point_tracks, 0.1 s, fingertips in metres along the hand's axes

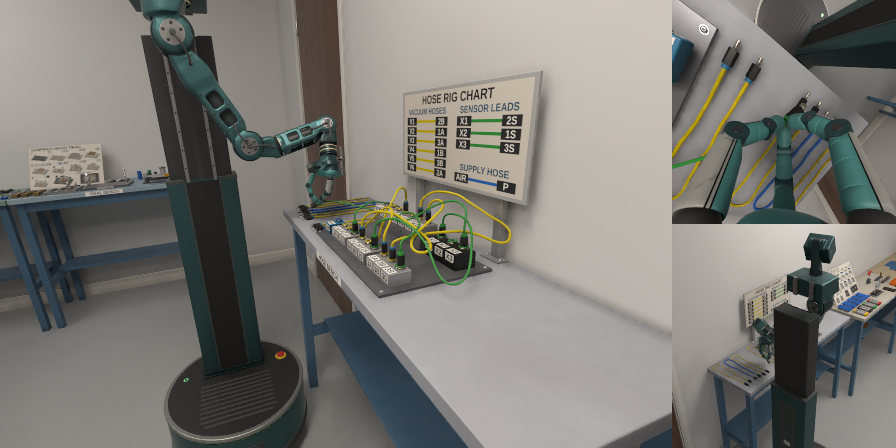R -55 -84 1184, -22 90 39, -41 -44 80, 5, tips 0 -8 152, 12 7 150, -8 5 152. Base. Camera 1230, -6 -95 -30
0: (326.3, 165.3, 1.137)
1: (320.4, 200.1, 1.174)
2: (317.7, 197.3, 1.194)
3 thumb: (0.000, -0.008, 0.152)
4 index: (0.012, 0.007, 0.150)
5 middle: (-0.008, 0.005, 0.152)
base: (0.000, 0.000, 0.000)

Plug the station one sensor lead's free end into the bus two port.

0: (324.5, 157.7, 1.136)
1: (323.4, 193.2, 1.174)
2: (320.8, 191.5, 1.190)
3 thumb: (0.000, -0.004, 0.150)
4 index: (0.011, 0.006, 0.149)
5 middle: (-0.001, 0.001, 0.148)
